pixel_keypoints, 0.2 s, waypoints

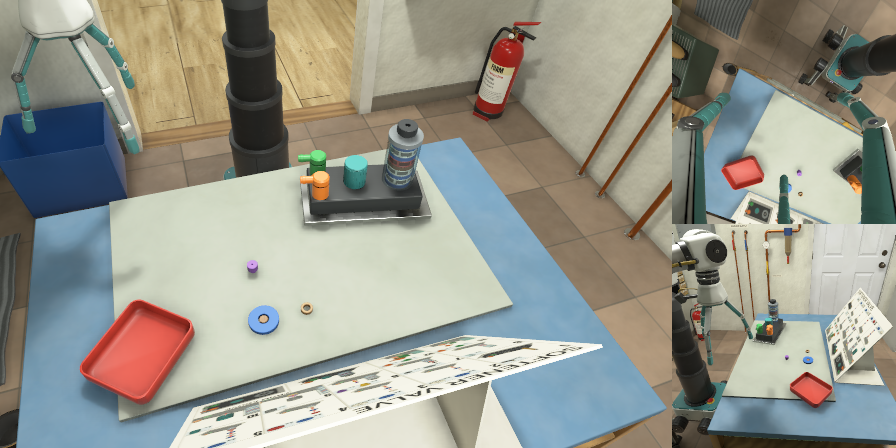R -368 -165 738, -4 65 76, 95 -20 22, 175, tips 0 -96 200, 83 48 200, -83 48 200. Base. Camera 1484, 5 -65 -76

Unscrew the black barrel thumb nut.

R245230501209352503333326499t500512500i490494500m510494500 B500500500
